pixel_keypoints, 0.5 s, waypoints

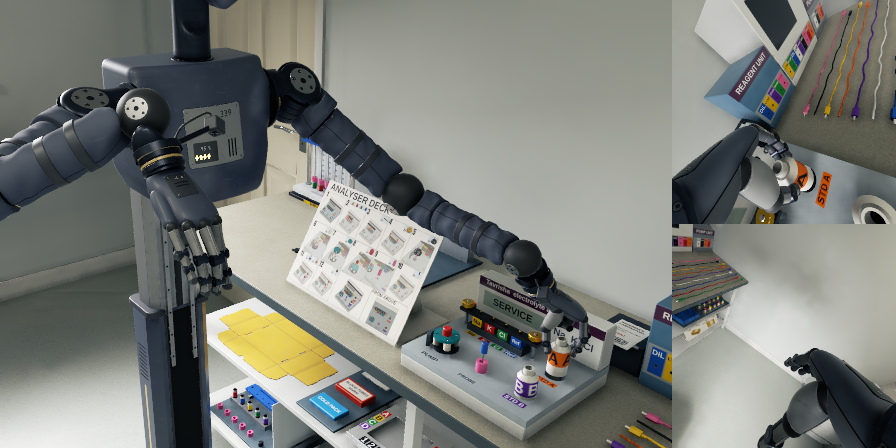R -188 60 971, -3 92 39, 66 31 -69, 96, tips 15 -12 123, 21 106 124, 4 106 125, -13 107 122, -28 104 102. L 464 255 1441, -3 92 39, -100 -3 -2, 33, tips 16 -20 124, 24 -68 125, 7 -69 125, -10 -42 56, -22 -41 51. Base. Camera 894, 3 -92 -39

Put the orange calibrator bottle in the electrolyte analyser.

R360440501343540501387585501t500500500 L732609501713685501732685501t501478495i499510498m499512496l500500500 B500500500
